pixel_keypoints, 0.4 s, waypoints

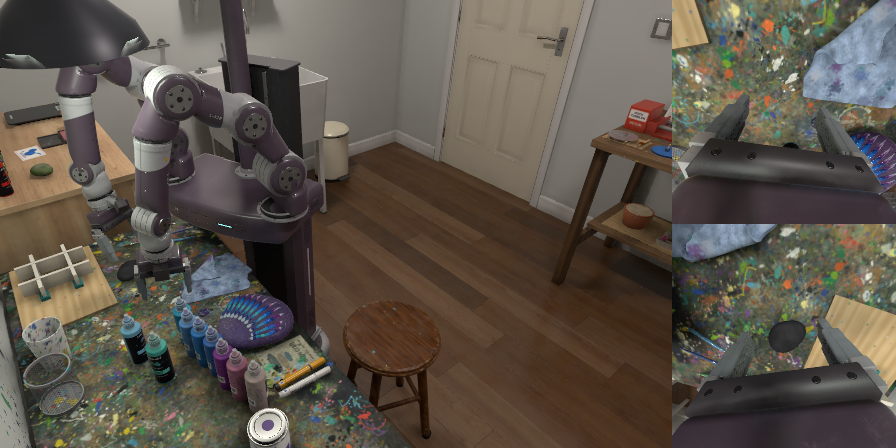R -554 60 1217, 23 86 45, -42 50 -75, 90. L -414 159 1122, -9 76 65, 95 -13 29, 92. Base. Camera 829, 0 -83 -56

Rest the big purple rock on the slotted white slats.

R292486481327529482297564482 L372543510396581521353605504 B500500500
